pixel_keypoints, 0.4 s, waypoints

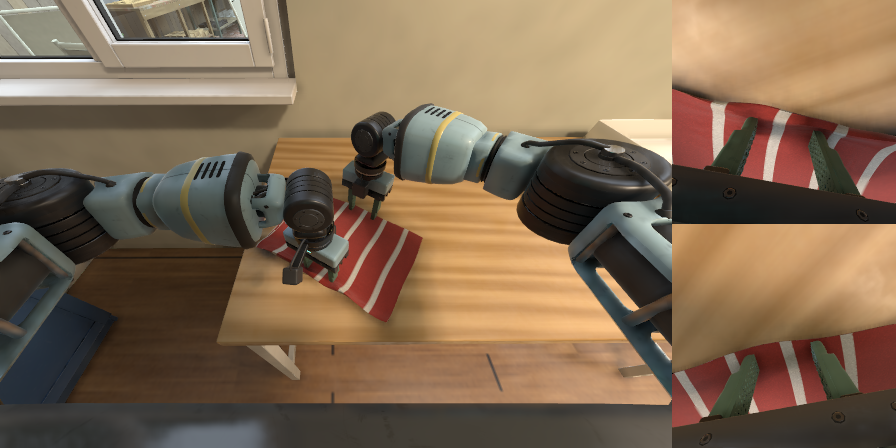R 72 -39 597, -2 66 75, 85 41 -34, 55. L -34 96 483, 2 62 78, -84 -41 35, 55. Base. Head 0 50. Camera 1249, 0 -64 -77

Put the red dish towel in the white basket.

R530425509514473505536487511 L478520509472556504496577511 B500500500
